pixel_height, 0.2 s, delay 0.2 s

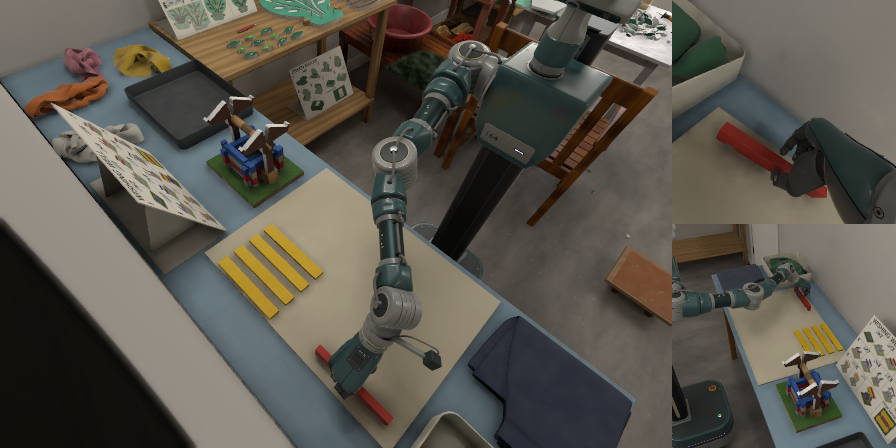R 82 787 145, 0 100 -1, -68 0 -73, 13, tips 15 27 125, 15 67 126, 6 44 74, -10 40 66, -21 40 59. Base. Camera 835, 5 82 57, 100 -6 0

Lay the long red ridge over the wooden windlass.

R351382039500500500501t500500500i500499500m500500500l500500499 B500500500
